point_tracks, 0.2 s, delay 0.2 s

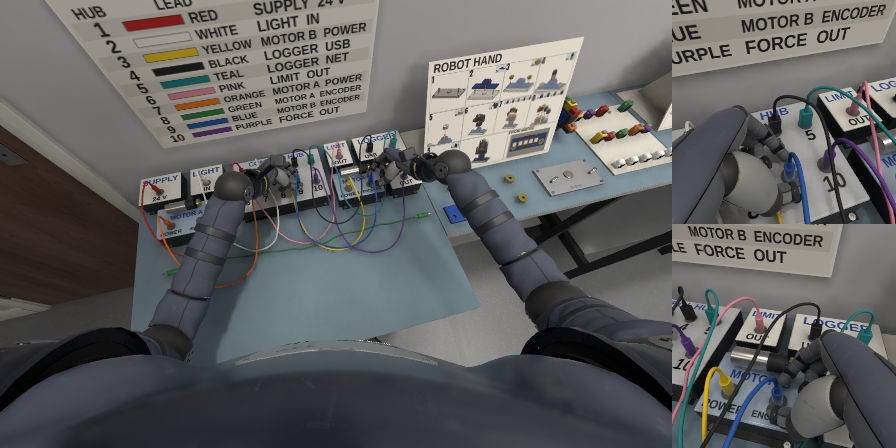R 98 -123 735, -57 45 69, -16 -88 44, 10, tips 14 29 124, 15 65 125, 7 44 67, -10 42 58, -21 40 54. L -106 -117 735, 56 25 79, 24 86 -44, 11, tips 16 -28 125, 15 -65 125, 6 -43 74, -10 -40 64, -21 -39 59. Base. Head 0 63. Camera 667, 0 -45 -89
0: (405.0, 148.9, 0.652)
1: (372.9, 181.8, 0.728)
2: (370.5, 172.8, 0.742)
3: (0.014, 0.029, 0.124)
4: (0.015, 0.065, 0.125)
5: (0.007, 0.044, 0.067)
6: (-0.010, 0.042, 0.058)
7: (-0.021, 0.040, 0.054)
10: (261.1, 160.4, 0.640)
11: (296.7, 184.1, 0.728)
12: (294.6, 174.9, 0.742)
13: (0.016, -0.028, 0.125)
14: (0.015, -0.065, 0.125)
15: (0.006, -0.043, 0.074)
16: (-0.010, -0.040, 0.064)
17: (-0.021, -0.039, 0.059)
base: (0.000, 0.000, 0.000)
head: (0.000, 1.101)

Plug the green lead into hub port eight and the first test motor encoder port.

0: (407.2, 146.2, 0.645)
1: (374.6, 179.7, 0.721)
2: (372.1, 170.7, 0.734)
3: (0.014, 0.028, 0.124)
4: (0.016, 0.065, 0.126)
5: (0.006, 0.043, 0.072)
6: (-0.010, 0.041, 0.064)
7: (-0.021, 0.039, 0.060)
10: (256.6, 156.3, 0.623)
11: (293.4, 181.1, 0.712)
12: (291.4, 171.9, 0.725)
13: (0.015, -0.029, 0.125)
14: (0.015, -0.065, 0.126)
15: (0.006, -0.043, 0.075)
16: (-0.010, -0.040, 0.066)
17: (-0.021, -0.039, 0.060)
